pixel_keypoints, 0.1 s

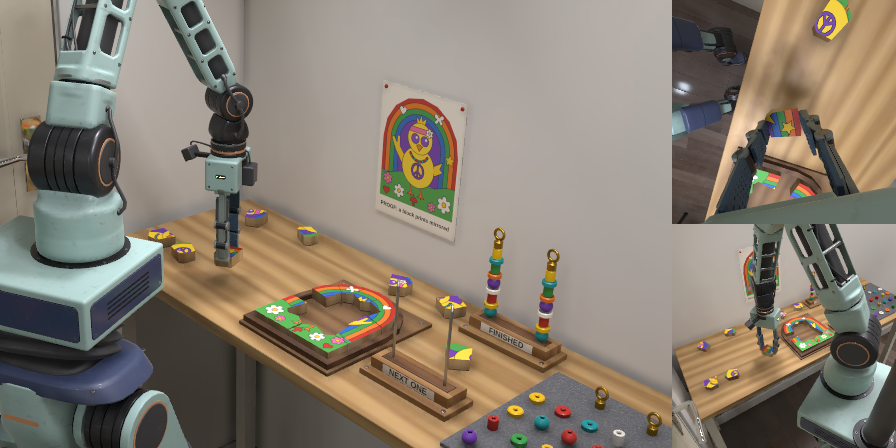R -202 39 1803, -5 92 39, 18 -38 91, 47. Base. Camera 848, 4 -92 -39

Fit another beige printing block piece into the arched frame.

R422450486422551488420530486 B500500500
